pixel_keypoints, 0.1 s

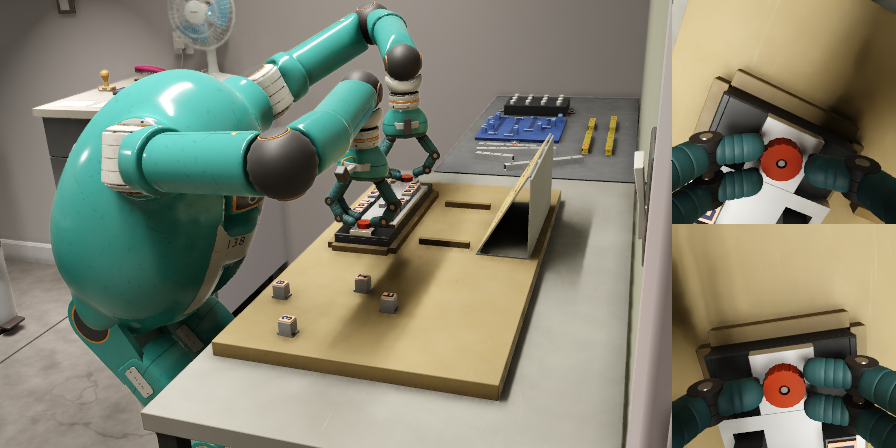R 49 3 1321, 4 93 38, -90 -13 42, 22, tips 0 -20 130, 12 19 130, -12 19 131. L 146 -94 1553, 7 93 35, 100 -8 1, 22, tips 0 20 129, 12 -19 131, -12 -19 131. Base. Camera 539, -6 -93 -36

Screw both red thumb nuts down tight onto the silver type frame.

R525403500539503499515498501t500500500i500500500m500501500 L568345501576428506562433495t500500500i500500500m500500500 B500500500
